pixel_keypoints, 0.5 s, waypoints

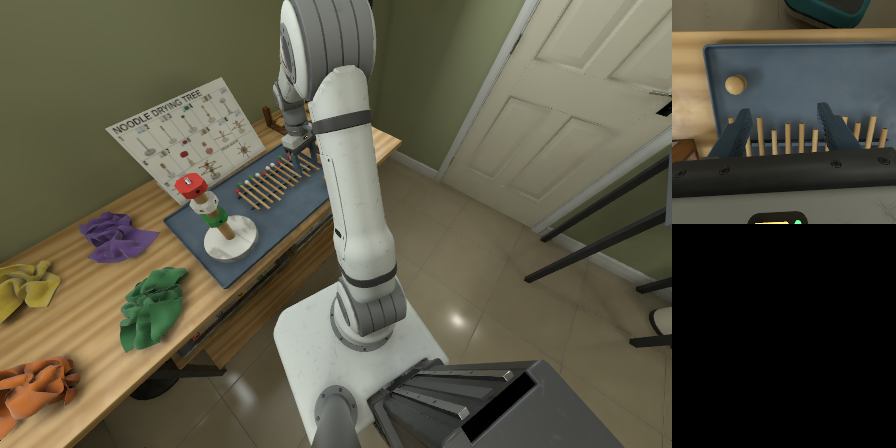R -100 -204 767, 11 62 78, -59 67 -45, 69. Base. Camera 673, 0 -55 -84

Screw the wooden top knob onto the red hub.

R489381625491408621490432617 B500500500
